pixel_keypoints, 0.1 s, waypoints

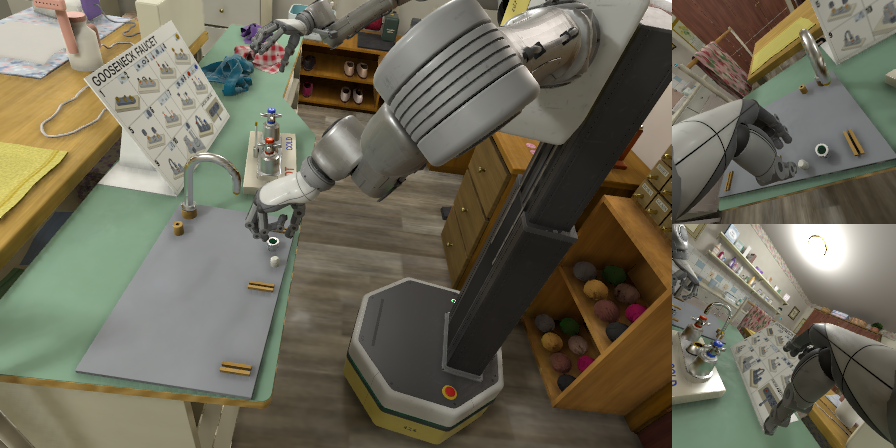R -185 -481 1195, -50 86 13, -44 -11 -89, 104, tips 9 -10 133, 25 112 135, 6 113 135, -11 113 131. L -114 14 790, -12 75 65, 98 -1 20, 30, tips 15 -28 134, 26 -74 136, 7 -74 135, -11 -43 71. Base. Camera 1479, 12 -75 -66

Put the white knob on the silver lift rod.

R456198501448268501424238501t500500500i500500500m500500500r500500500 L441447506454520507425521506t500500500i500500500m500501500r500500499 B500501500
